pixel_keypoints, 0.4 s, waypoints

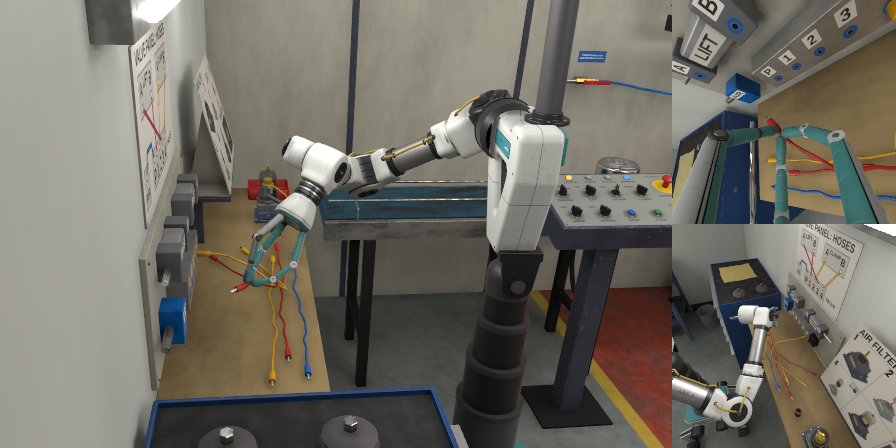R -168 117 1298, -51 83 -23, 42 47 77, 7, tips 0 -17 199, 6 -1 196, -6 -1 196. Base. Camera 1656, 4 -91 -41

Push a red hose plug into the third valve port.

R451500528408556545418568544t500500500i485497494m515497494 B499500500
